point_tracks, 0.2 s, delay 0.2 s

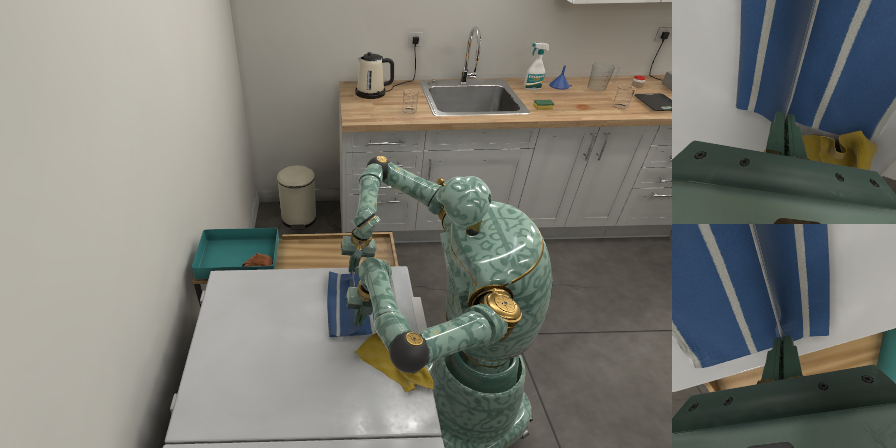R 57 153 1641, -19 78 59, -98 -12 -16, 2. L 70 297 1455, -20 78 59, 98 12 16, 2. Base. Camera 1238, -1 -79 -61
0: (359.1, 240.6, 1.570)
1: (354.7, 267.3, 1.643)
2: (348.4, 266.7, 1.640)
10: (366.8, 292.7, 1.384)
11: (361.2, 320.1, 1.457)
12: (354.1, 319.4, 1.454)
base: (0.000, 0.000, 0.000)

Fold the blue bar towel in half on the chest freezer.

0: (359.0, 240.7, 1.571)
1: (354.4, 267.3, 1.643)
2: (348.4, 266.7, 1.640)
10: (366.7, 292.8, 1.384)
11: (360.9, 320.2, 1.457)
12: (354.1, 319.6, 1.454)
base: (-0.005, 0.000, 0.000)
